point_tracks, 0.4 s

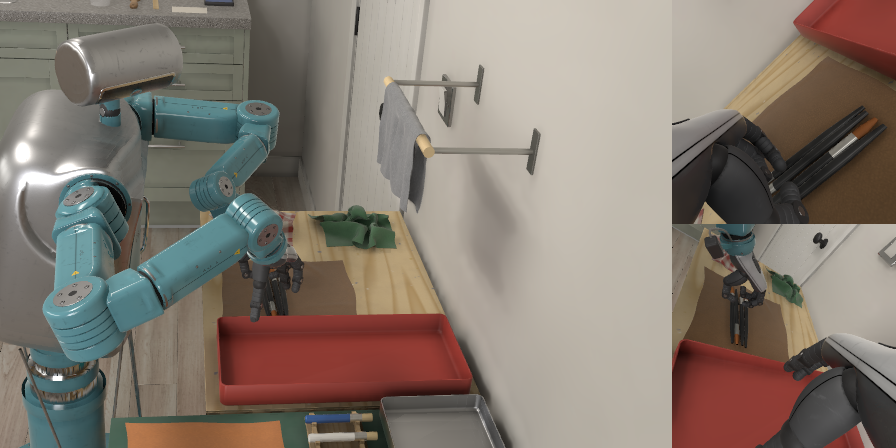R -106 126 1580, -8 89 46, 45 -38 81, 96, tips 15 -12 123, 21 106 124, 4 106 125. L -146 113 1900, -7 88 46, -97 4 -23, 7, tips 18 -31 106, 18 -63 108, 7 -43 74. Base. Camera 1019, 8 -88 -46
0: (275.8, 235.4, 1.525)
1: (254.3, 313.7, 1.533)
2: (288.8, 283.2, 1.627)
3: (0.015, -0.012, 0.123)
4: (0.021, 0.106, 0.124)
5: (0.004, 0.106, 0.125)
10: (265.2, 226.5, 1.845)
11: (256.4, 279.1, 1.897)
12: (269.4, 278.4, 1.903)
13: (0.018, -0.031, 0.106)
14: (0.018, -0.063, 0.108)
15: (0.007, -0.043, 0.074)
base: (0.000, 0.000, 0.000)

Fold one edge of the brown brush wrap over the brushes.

0: (275.6, 235.4, 1.525)
1: (254.4, 313.8, 1.533)
2: (288.8, 283.2, 1.627)
10: (265.9, 211.1, 1.829)
11: (257.0, 264.5, 1.881)
12: (270.1, 263.9, 1.887)
15: (0.006, -0.043, 0.075)
